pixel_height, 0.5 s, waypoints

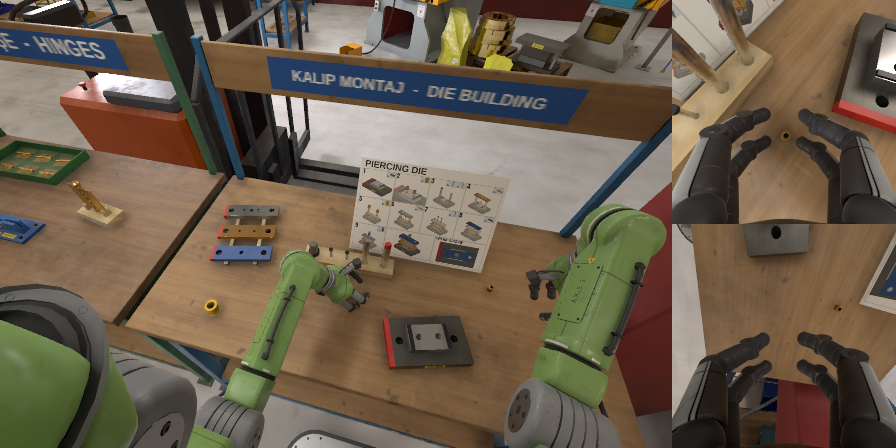R 463 613 286, 10 100 0, 0 0 100, 30, tips 18 -23 147, 18 23 146, -18 23 146, -18 -23 146. L 59 754 393, 55 81 22, 37 1 -93, 30, tips 18 23 147, 18 -23 147, -18 -23 147, -18 23 147. Base. Camera 819, 0 76 65, 100 0 0

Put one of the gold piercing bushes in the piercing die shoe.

R548304206500500500501t500500500i500500500m500500500r500500500 L351290071484536571499t500500500m500500500r500500500 B500500500
